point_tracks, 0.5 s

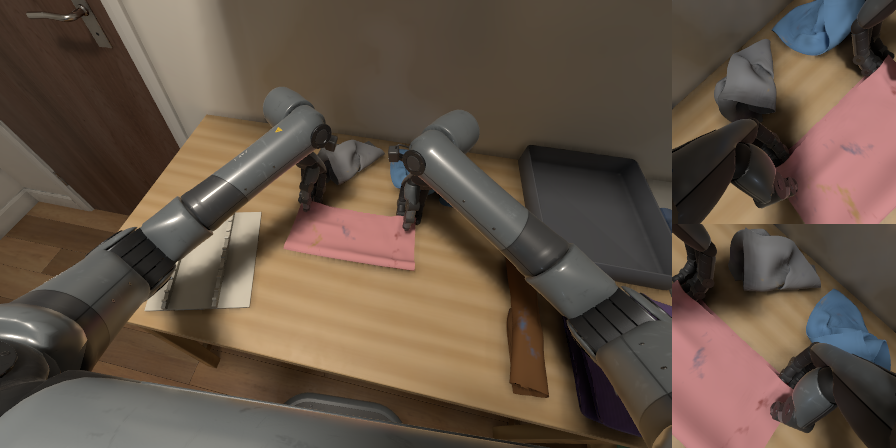R 155 -7 682, -13 92 36, 5 -36 93, 18, tips 17 29 123, 25 64 125, 6 64 125, -14 64 121. L -60 -48 710, -12 93 35, -32 30 -90, 18, tips 17 -29 124, 25 -64 125, 6 -64 124, -14 -64 121. Base. Head 8 55. Camera 580, 0 -57 -82
0: (417.1, 166.2, 0.639)
1: (406.2, 222.8, 0.664)
2: (403.3, 216.8, 0.700)
3: (0.017, 0.029, 0.123)
4: (0.025, 0.064, 0.125)
5: (0.006, 0.064, 0.125)
6: (-0.014, 0.064, 0.121)
10: (314.2, 149.4, 0.668)
11: (305.8, 204.1, 0.693)
12: (312.4, 200.2, 0.727)
13: (0.017, -0.029, 0.124)
14: (0.025, -0.064, 0.125)
15: (0.006, -0.064, 0.124)
16: (-0.014, -0.064, 0.121)
base: (0.000, 0.000, 0.000)
head: (0.139, 0.961)

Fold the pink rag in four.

0: (418.4, 159.5, 0.639)
1: (407.4, 216.4, 0.664)
2: (404.5, 210.6, 0.701)
4: (0.025, 0.065, 0.125)
5: (0.006, 0.065, 0.125)
10: (315.4, 143.2, 0.668)
11: (306.9, 198.1, 0.692)
12: (313.5, 194.4, 0.727)
13: (0.017, -0.029, 0.123)
16: (-0.014, -0.065, 0.121)
